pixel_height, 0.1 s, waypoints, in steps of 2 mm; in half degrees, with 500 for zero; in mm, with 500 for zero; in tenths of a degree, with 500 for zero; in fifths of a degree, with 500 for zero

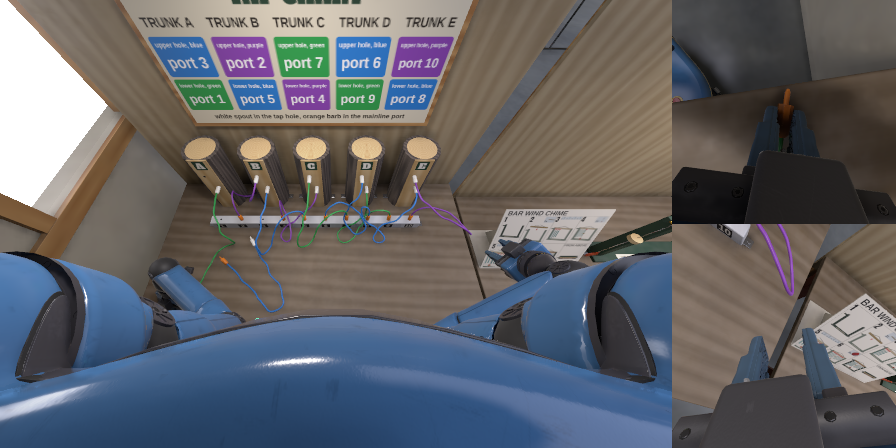R 462 602 237, 9 80 59, 71 -47 53, 37. L -558 867 98, -16 88 -45, -95 0 32, 15. Base. Head 0 62. Camera 1738, 0 88 47, 100 0 0

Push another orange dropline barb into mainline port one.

R497249569500500501500 L172310460500500500485 B500499500 E500497
